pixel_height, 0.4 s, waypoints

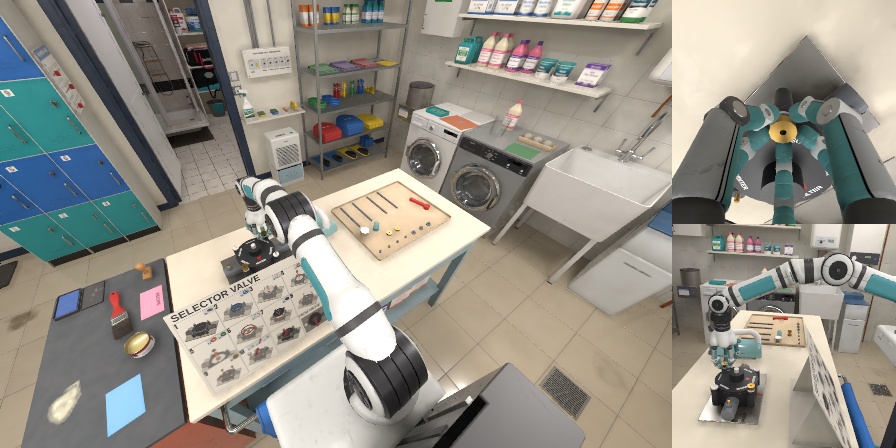R -320 754 710, 1 100 1, 42 0 -91, 27, tips 0 -21 147, 21 -7 147, 13 17 147, -13 18 147, -22 -7 147. Base. Head -33 44. Camera 856, 0 70 71, 100 0 0

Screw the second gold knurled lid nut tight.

R263231102500529500481t500509495i488504493m491488492r508488492l512504493 B500500500
